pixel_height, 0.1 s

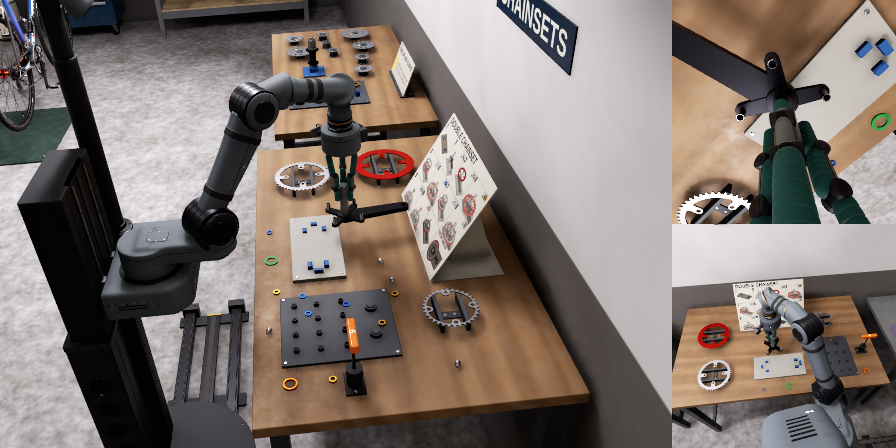R -26 917 1473, 0 100 0, -2 0 -100, 23. Base. Camera 1070, -3 57 82, 100 5 0

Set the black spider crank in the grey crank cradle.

R336194146501536501477
